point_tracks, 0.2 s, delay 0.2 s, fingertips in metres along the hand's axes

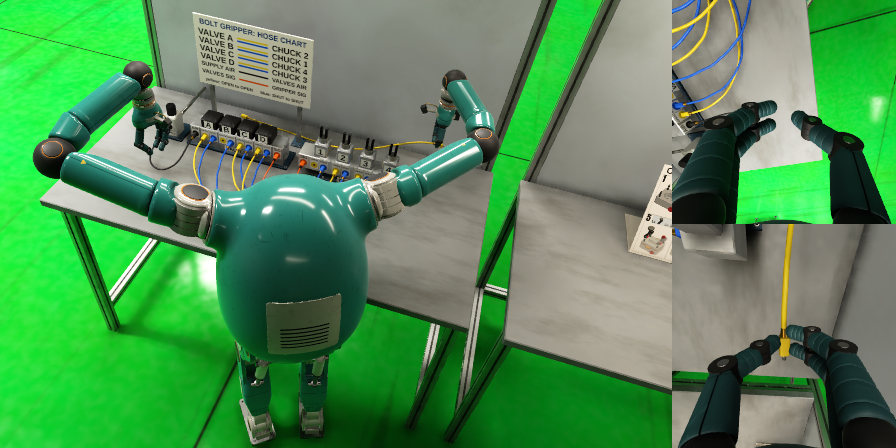R 345 -278 1847, -9 69 72, 18 -70 69, 6, tips 0 -12 145, 12 10 146, -12 12 146. L -520 -219 1556, -7 68 73, -54 59 -60, 16, tips 0 17 146, 12 -16 146, -12 -16 147. Base. Camera 1293, 8 -68 -73
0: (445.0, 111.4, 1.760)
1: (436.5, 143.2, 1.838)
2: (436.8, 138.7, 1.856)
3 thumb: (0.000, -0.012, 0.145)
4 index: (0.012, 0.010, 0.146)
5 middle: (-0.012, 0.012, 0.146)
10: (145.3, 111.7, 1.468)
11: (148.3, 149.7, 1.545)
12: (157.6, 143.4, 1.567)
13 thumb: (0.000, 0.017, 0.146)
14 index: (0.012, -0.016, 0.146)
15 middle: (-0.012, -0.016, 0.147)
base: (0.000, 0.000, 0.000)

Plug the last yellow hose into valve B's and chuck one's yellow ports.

0: (445.1, 111.4, 1.760)
1: (436.6, 142.8, 1.839)
2: (436.9, 139.2, 1.853)
3 thumb: (0.000, 0.007, 0.135)
4 index: (0.012, -0.005, 0.139)
5 middle: (-0.012, -0.004, 0.139)
10: (145.4, 111.8, 1.468)
11: (148.4, 149.7, 1.545)
12: (157.7, 143.4, 1.566)
14 index: (0.012, -0.016, 0.147)
base: (-0.009, -0.017, -0.180)
